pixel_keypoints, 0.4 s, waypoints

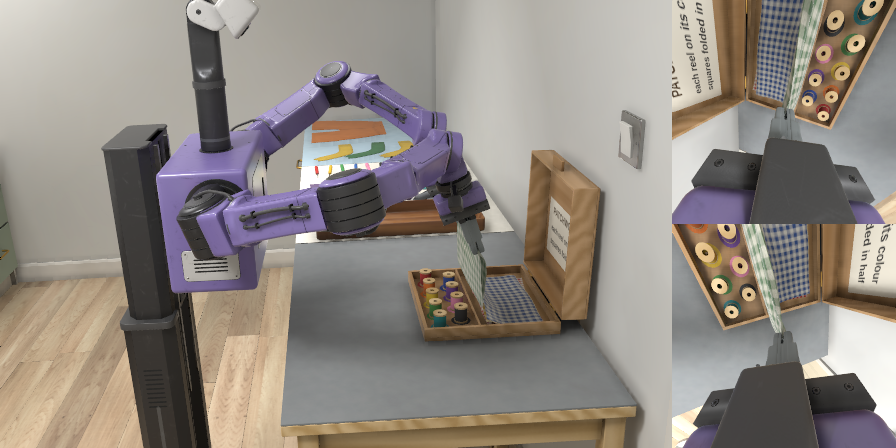R 280 44 1488, 36 87 32, 93 -35 -10, 2. L 274 -21 1666, 36 87 32, -93 35 10, 2. Base. Camera 762, -5 -94 -34

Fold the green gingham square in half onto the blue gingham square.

R645451527661530526673521525 L627414524642485523654477522 B500500500
